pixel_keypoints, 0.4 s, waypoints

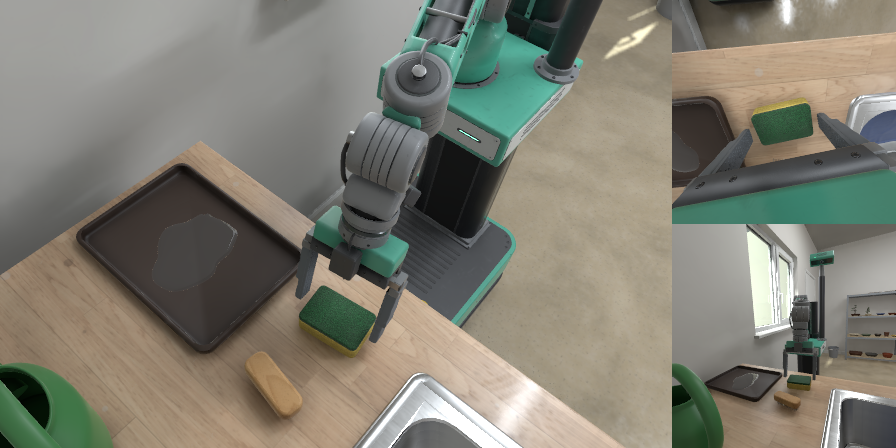R 5 118 796, -20 76 62, 84 45 -28, 110. Camera 748, 6 -61 -79

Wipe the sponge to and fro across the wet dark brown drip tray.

R521543521
